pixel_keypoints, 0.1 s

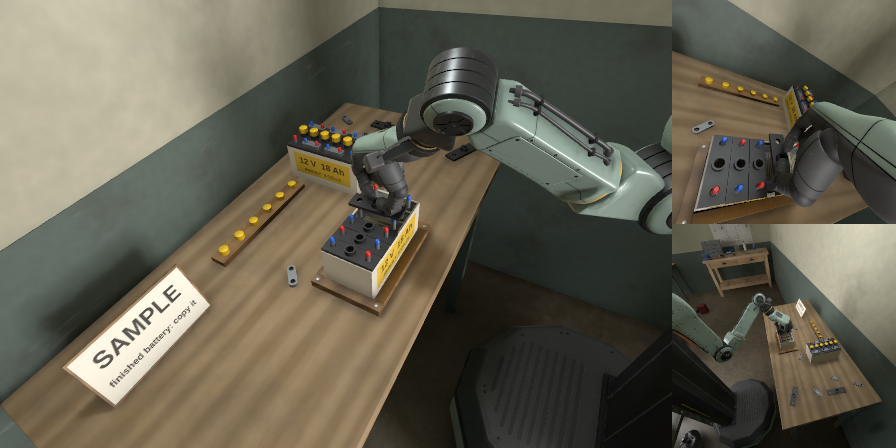R 69 -37 619, 6 72 69, -46 -59 66, 5, tips 22 38 129, 25 70 131, 8 53 80, -14 50 71. Base. Camera 539, -9 -71 -70

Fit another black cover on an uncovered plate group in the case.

R543373506543472506537462501t500503498i501497498m500500500r500500500 B500500500
